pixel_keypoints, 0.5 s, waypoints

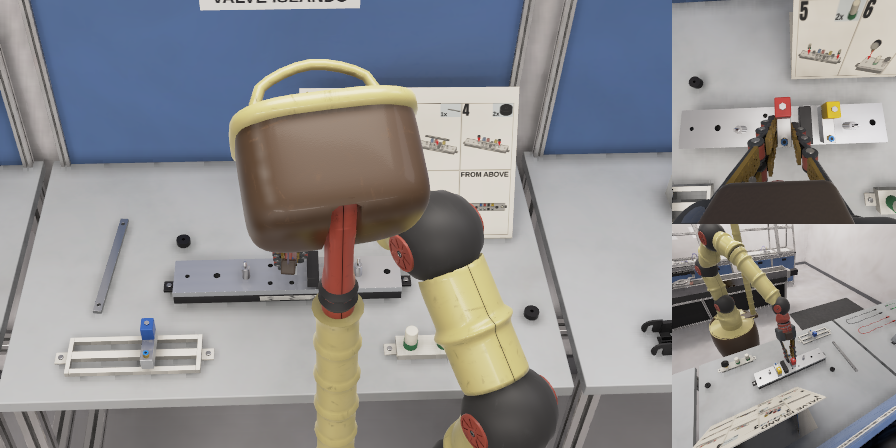R -83 57 1746, -3 37 93, 100 -2 4, 21. Base. Camera 1386, 1 -70 -72

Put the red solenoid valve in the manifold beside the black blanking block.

R453520506445554506463553506 B500500500
